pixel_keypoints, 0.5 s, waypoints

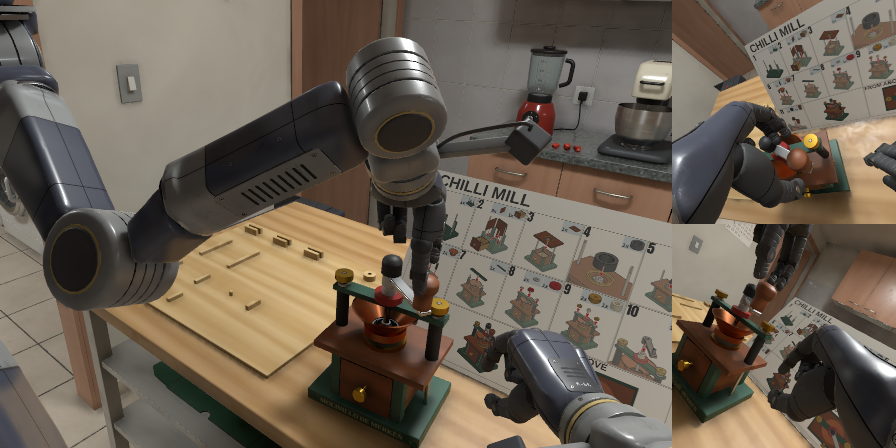R 172 173 537, -21 45 87, 4 -89 46, 11, tips 15 28 125, 15 66 126, 6 44 74, -10 40 66, -21 39 59. L 98 48 548, 5 91 42, -26 41 -87, 52, tips 15 -13 124, 24 -80 125, 7 -80 125, -10 -40 66, -21 -39 59. Base. Camera 1392, 3 -92 -40

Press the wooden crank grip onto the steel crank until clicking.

R719700500656759498653709502t500500500i500500500m500500499r500500499l500500500 L560318406554516410564474420t500500500i500500500m500500500r500500500l500500499 B500500500
